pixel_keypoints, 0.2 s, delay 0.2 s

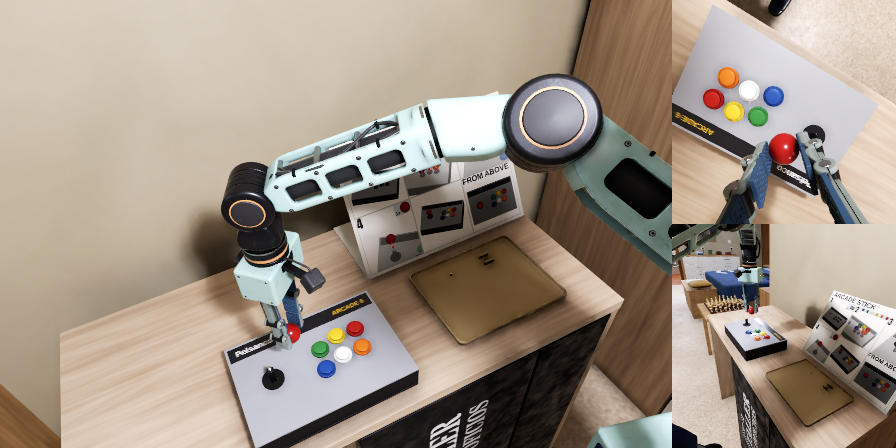R -78 171 799, 10 73 67, -35 66 -67, 33. Base. Camera 817, -10 -73 -67

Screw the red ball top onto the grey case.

R411617487431667488424703491
